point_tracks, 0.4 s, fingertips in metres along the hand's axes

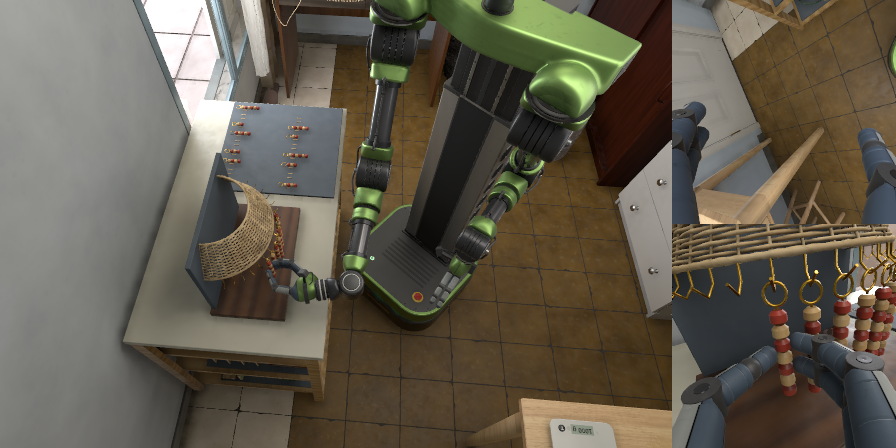R -183 134 1326, -85 -40 34, 53 -71 46, 11, tips 0 -14 146, 12 13 147, -12 14 147. L 337 207 1407, -32 79 52, 51 -32 80, 126, tips 0 75 145, 12 -74 147, -12 -74 146. Base. Camera 1340, 0 -51 -86
0: (306.2, 287.3, 1.285)
1: (269.3, 272.9, 1.319)
2: (275.5, 264.8, 1.333)
3 thumb: (0.000, -0.014, 0.146)
4 index: (0.012, 0.013, 0.147)
5 middle: (-0.012, 0.014, 0.147)
10: (461.4, 260.7, 1.344)
11: (450.6, 279.8, 1.465)
12: (435.7, 300.3, 1.348)
13 thumb: (0.000, 0.075, 0.145)
14 index: (0.012, -0.074, 0.147)
15 middle: (-0.012, -0.074, 0.146)
base: (0.000, 0.000, 0.000)

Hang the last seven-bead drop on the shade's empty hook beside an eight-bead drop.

0: (318.5, 293.9, 1.274)
1: (280.1, 280.6, 1.307)
2: (287.5, 270.6, 1.325)
3 thumb: (0.000, -0.018, 0.146)
4 index: (0.012, 0.017, 0.147)
5 middle: (-0.012, 0.018, 0.147)
10: (461.4, 260.7, 1.344)
11: (450.7, 279.9, 1.465)
12: (435.8, 300.4, 1.348)
